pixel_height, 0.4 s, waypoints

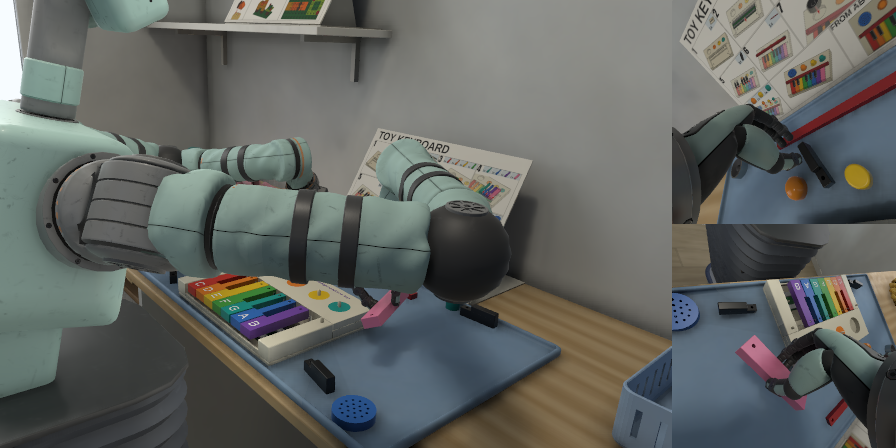R 88 377 775, 37 92 -17, -83 40 39, 24, tips 13 21 104, 18 58 105, 4 58 106. L -13 396 1105, 0 100 0, -54 0 -84, 20, tips 13 -23 105, 18 -55 105, 4 -56 105. Base. Camera 474, 1 32 95, 100 -4 0

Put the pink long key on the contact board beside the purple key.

R360298096500429502485t501515495i499490498m500492498 L320236078500501500499t500500500i500501500m500500500 B500500500
